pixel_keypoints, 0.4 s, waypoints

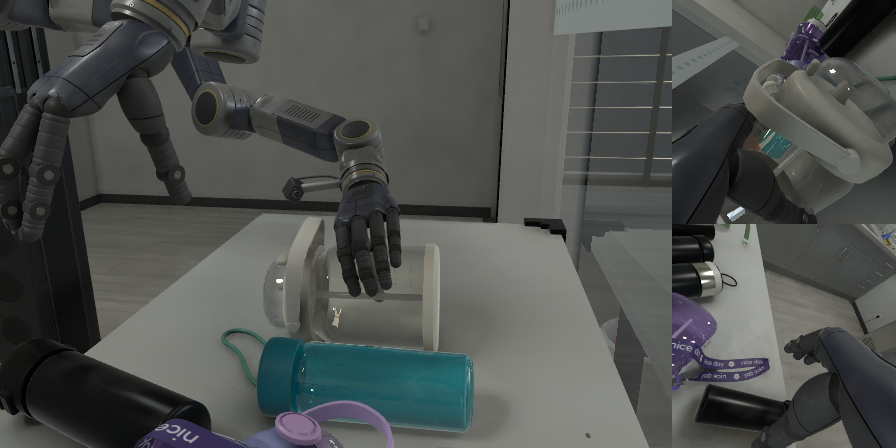R -173 -14 446, 3 95 30, -73 22 -65, 96, tips 15 -12 123, 21 106 124, 4 106 125, -13 107 122, -28 104 102. L 41 79 683, 23 95 -19, 23 14 96, 96, tips 16 10 123, 21 -115 117, 4 -114 121, -13 -112 118, -28 -109 99. Camera 342, -3 -96 -29

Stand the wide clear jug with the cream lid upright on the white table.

R250225501343449501194495501 L524406526532560513537534522t500460501i500516505m500513502r500508502l500500500
